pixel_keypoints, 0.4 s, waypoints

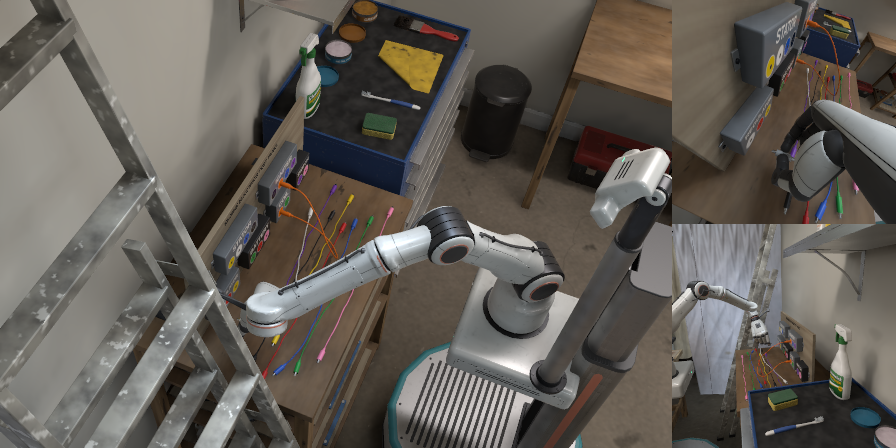R -225 246 1906, -42 57 70, 36 -60 71, 0, tips 26 51 154, 26 77 157, 9 64 89, -14 61 79, -31 60 72. Base. Camera 1737, 5 -61 -79

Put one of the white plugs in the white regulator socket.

R420605502401645502404637502t501505498i500497499m500500500r500500500l501500500 B500500500
